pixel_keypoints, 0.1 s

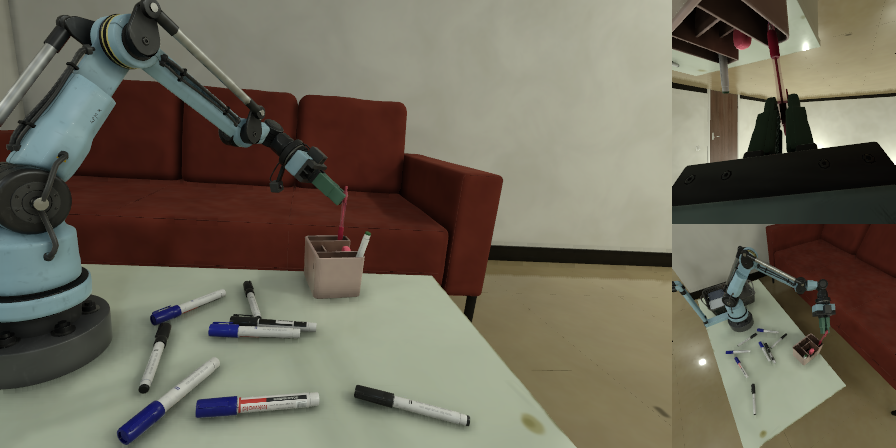R 6 -59 783, 73 68 -13, 26 -10 96, 12. Camera 320, 7 -96 -26

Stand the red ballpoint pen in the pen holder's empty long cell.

R463423508500477516503477501
